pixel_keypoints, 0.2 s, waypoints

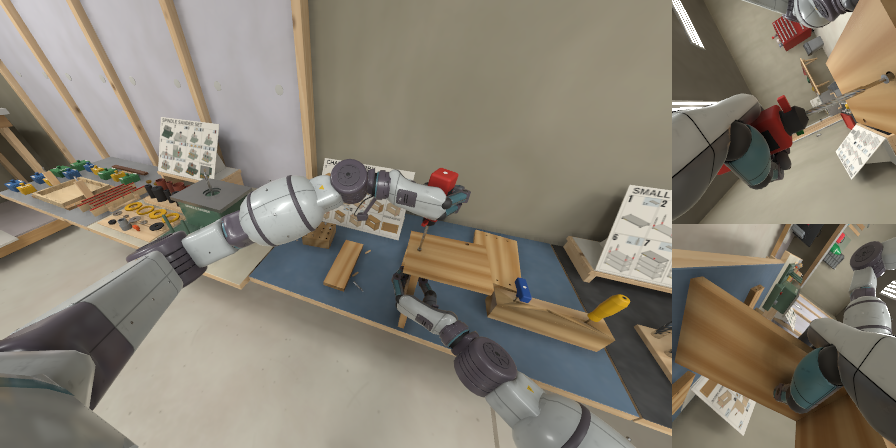R 220 149 645, 18 -62 76, -98 -11 15, 12, tips 22 40 153, 33 71 155, 5 73 155. L 282 -69 508, 91 -22 35, -41 -49 77, 0, tips 13 -55 141, 28 -39 132, 7 -43 97. Base. Head 22 38. Camera 1448, 0 -79 -62

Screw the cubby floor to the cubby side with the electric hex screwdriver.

R579634506577577508570575505t511537484i496477490m501485492 L580473515619455509625460509t505479491i499504496m501504496 B500500500
